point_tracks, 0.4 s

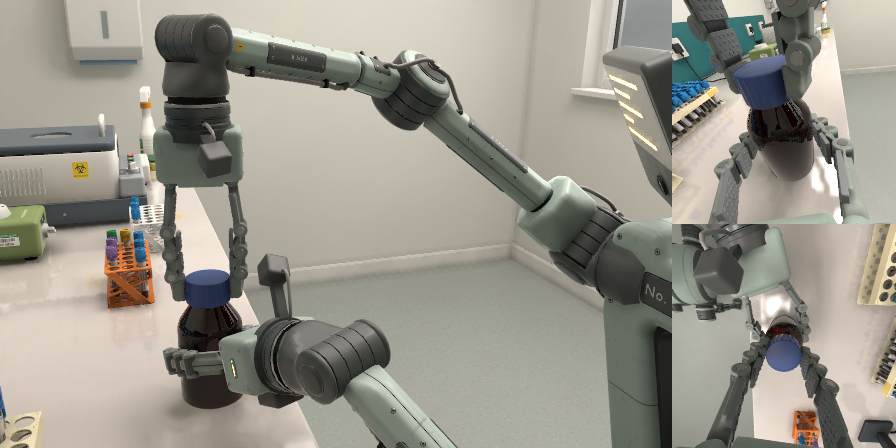R -137 59 666, -1 96 29, -99 4 -15, 46. L -143 139 698, -61 12 79, 76 -18 62, 68. Camera 394, 0 -96 -30
0: (200.0, 167.5, 0.631)
1: (237.6, 276.5, 0.671)
2: (174.7, 279.8, 0.661)
10: (262.7, 352.1, 0.604)
11: (240.9, 335.5, 0.725)
12: (170.8, 359.5, 0.671)

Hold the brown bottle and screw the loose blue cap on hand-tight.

0: (200.0, 167.7, 0.631)
1: (230.4, 280.6, 0.661)
2: (182.9, 275.6, 0.673)
10: (262.4, 352.8, 0.603)
11: (235.8, 337.5, 0.721)
12: (175.6, 358.5, 0.674)
